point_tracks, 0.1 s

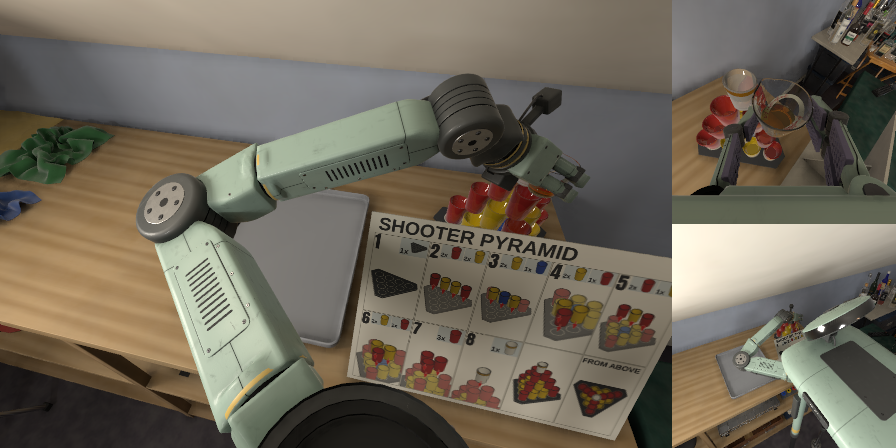R 337 -74 492, 79 18 58, 43 51 -75, 60. Base. Head 12 48. Camera 585, 0 -67 -74
0: (513.8, 152.3, 0.422)
1: (526.4, 166.6, 0.522)
2: (574.6, 186.7, 0.462)
base: (0.000, 0.000, 0.000)
head: (0.210, 0.836)

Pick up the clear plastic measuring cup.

0: (525.9, 149.9, 0.415)
1: (532.4, 167.1, 0.517)
2: (579.7, 182.1, 0.464)
head: (0.209, 0.835)
